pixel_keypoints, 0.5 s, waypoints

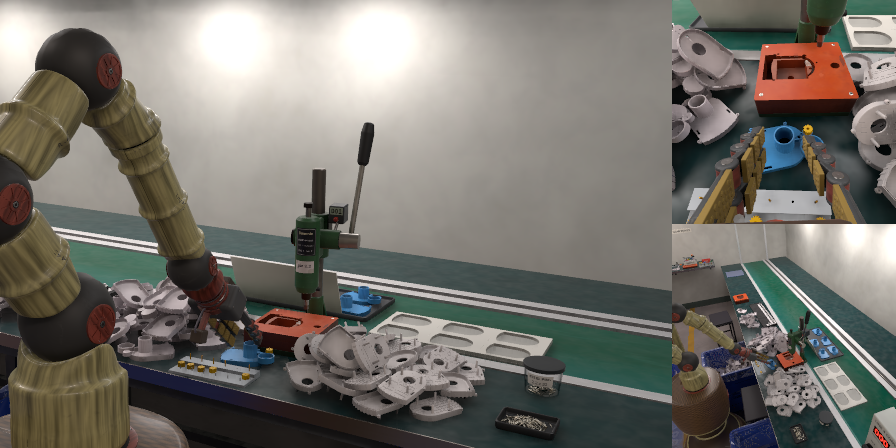R -186 223 1544, 22 54 81, 94 9 -32, 44. Base. Camera 596, 3 -98 -20

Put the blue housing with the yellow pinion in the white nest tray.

R394636519399670518427677518 B500500500
